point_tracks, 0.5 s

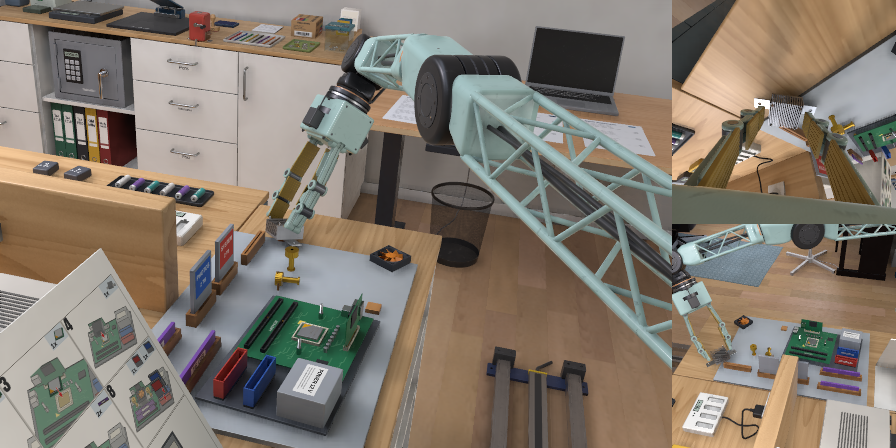R -95 -19 1413, -48 88 0, 48 26 -84, 72. Base. Camera 682, 7 -89 -45
0: (315.6, 159.3, 1.413)
1: (276.9, 207.5, 1.452)
2: (296.7, 219.2, 1.375)
base: (0.000, 0.000, 0.000)

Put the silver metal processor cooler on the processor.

0: (315.7, 159.5, 1.413)
1: (279.6, 209.2, 1.441)
2: (293.8, 217.6, 1.386)
